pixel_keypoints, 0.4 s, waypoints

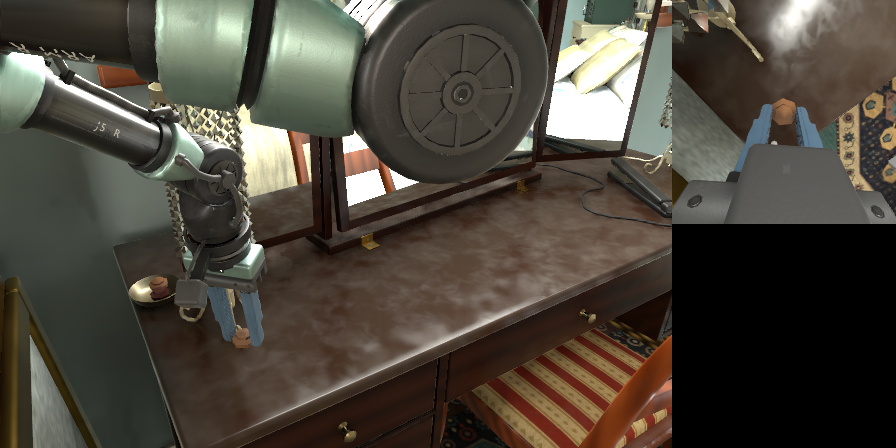R -118 137 634, 5 79 61, 97 12 -23, 26. Camera 1230, -2 -90 -44

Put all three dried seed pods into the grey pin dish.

R295540551316634550336650537
